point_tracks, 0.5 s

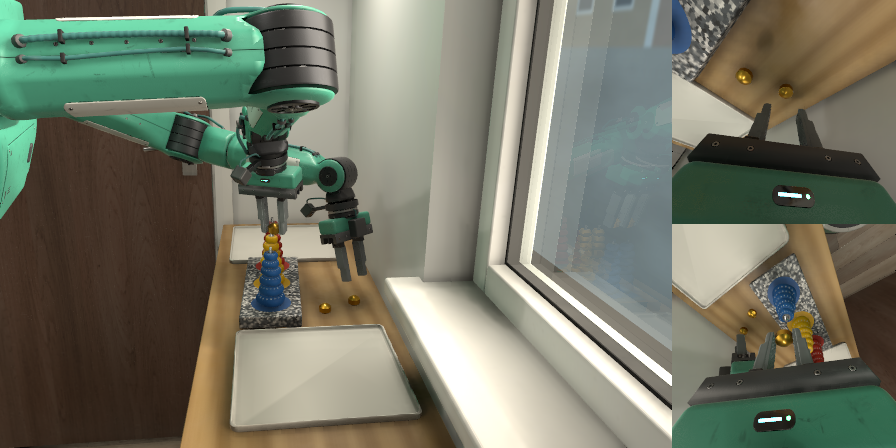R -119 4 1061, 2 88 48, -97 -10 22, 25. L 37 102 1155, 18 98 10, 70 -20 69, 38. Base. Camera 516, 2 -95 -30
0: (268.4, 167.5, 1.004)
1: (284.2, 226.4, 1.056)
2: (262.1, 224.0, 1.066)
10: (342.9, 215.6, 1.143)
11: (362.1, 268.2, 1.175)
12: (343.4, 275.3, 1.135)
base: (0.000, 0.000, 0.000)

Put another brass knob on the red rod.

0: (266.8, 167.2, 1.006)
1: (280.6, 225.8, 1.059)
2: (262.7, 223.8, 1.068)
10: (344.1, 216.8, 1.141)
11: (363.4, 269.5, 1.173)
12: (344.7, 276.6, 1.133)
